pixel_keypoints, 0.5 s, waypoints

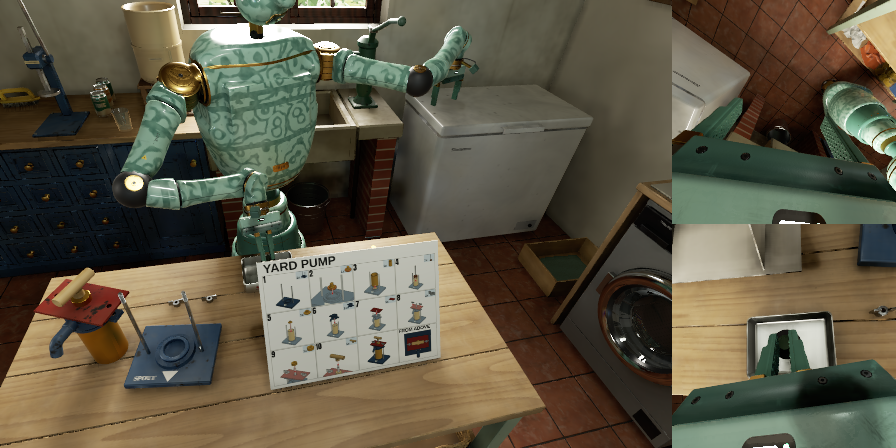R -194 91 1073, 19 97 12, -92 22 -33, 14. L 416 -480 1450, -4 77 64, -80 35 -48, 110. Base. Camera 850, 4 -77 -64

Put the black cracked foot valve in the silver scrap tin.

R423504529435562527428564531 L614265500 B500500500
